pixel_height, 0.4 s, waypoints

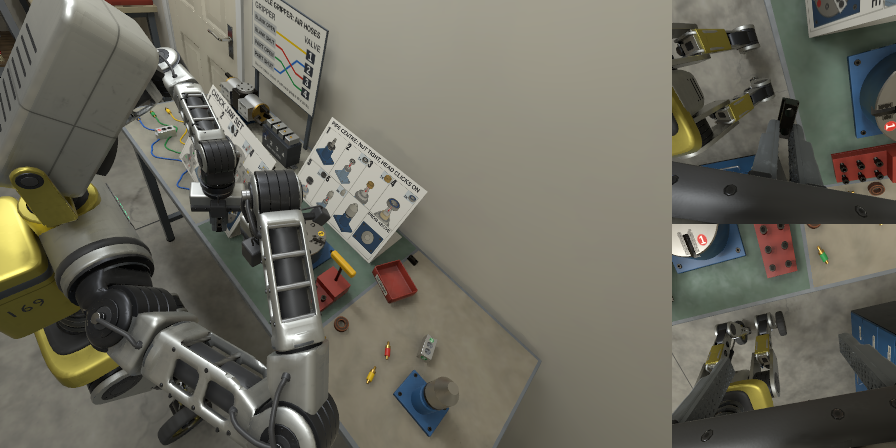R -18 503 286, 0 100 0, 67 0 -74, 110. L -157 619 465, -4 100 -4, 97 5 23, 11. Base. Camera 820, 17 75 63, 98 -21 0

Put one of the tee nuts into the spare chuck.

R268271316500500500500 L241240147497557497489 B500500500
